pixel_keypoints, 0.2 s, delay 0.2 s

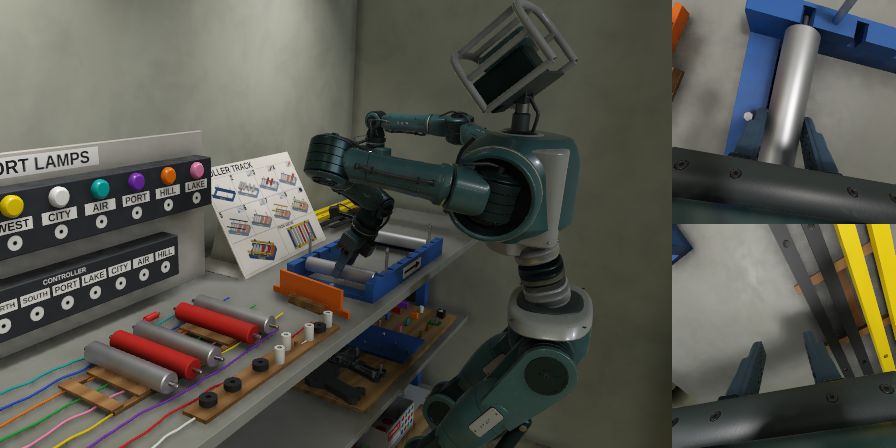R 128 -144 2014, -3 96 27, -68 -22 70, 44. L 13 116 1476, -41 79 45, 50 -21 84, 37. Base. Camera 1365, 4 -96 -27

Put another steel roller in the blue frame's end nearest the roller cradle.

R538384500 L525512500512563504497574495
